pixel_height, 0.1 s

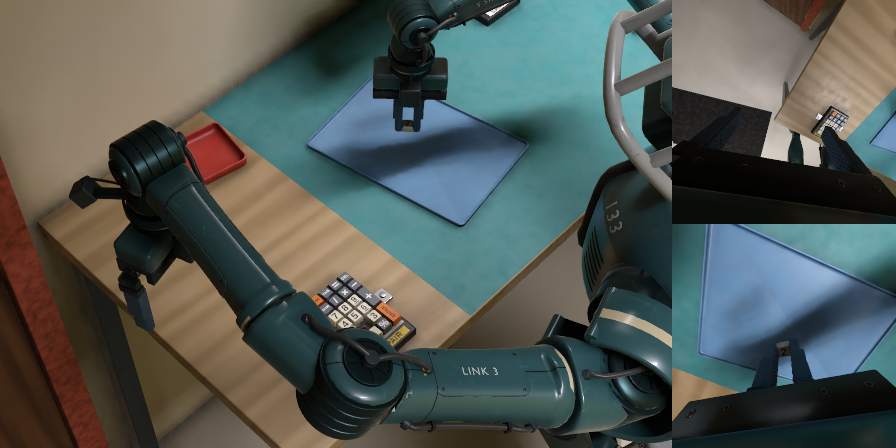R 91 1279 1227, 0 100 0, 100 0 -4, 17. L -202 1034 747, 0 100 0, 48 0 88, 110. Base. Camera 1340, -1 78 62, 100 2 0

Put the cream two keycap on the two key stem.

R400146069500484500495 L174280306 B500500500
